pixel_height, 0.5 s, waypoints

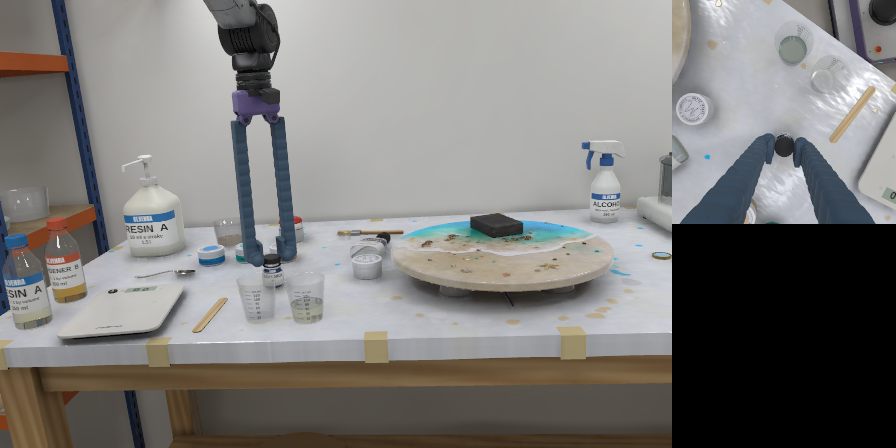R -152 307 1045, -1 100 1, -92 -1 -38, 33. Camera 382, -2 24 97, 100 7 0

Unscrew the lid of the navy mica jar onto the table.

R271258059500405499467
